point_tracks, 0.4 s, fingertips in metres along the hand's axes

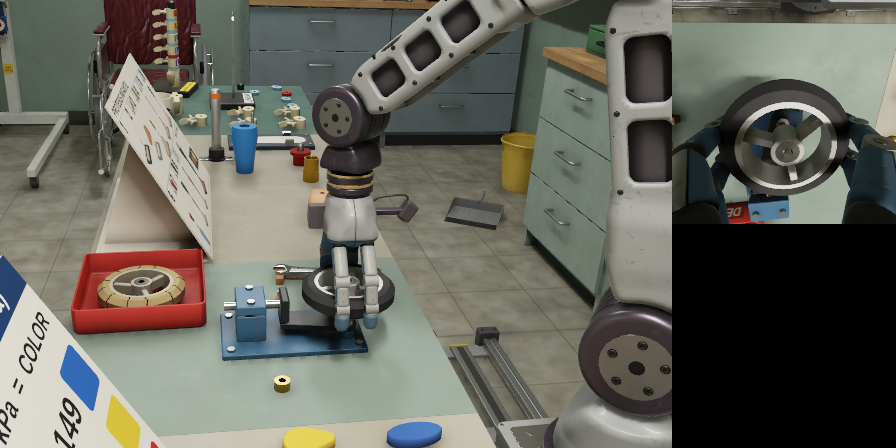R 14 100 998, -2 95 32, 17 32 -93, 108, tips 19 -60 147, 18 64 146, -18 64 147, -18 -54 147. Camera 551, 4 -92 -39
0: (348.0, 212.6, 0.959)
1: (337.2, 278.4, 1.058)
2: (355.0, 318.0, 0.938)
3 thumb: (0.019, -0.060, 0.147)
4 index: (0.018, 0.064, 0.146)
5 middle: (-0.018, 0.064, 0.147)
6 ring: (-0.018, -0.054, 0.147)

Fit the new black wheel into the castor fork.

0: (347.1, 227.6, 0.967)
1: (337.5, 293.7, 1.059)
2: (352.9, 329.6, 0.954)
3 thumb: (0.019, -0.033, 0.149)
4 index: (0.019, 0.016, 0.145)
5 middle: (-0.017, 0.016, 0.146)
6 ring: (-0.017, -0.014, 0.145)
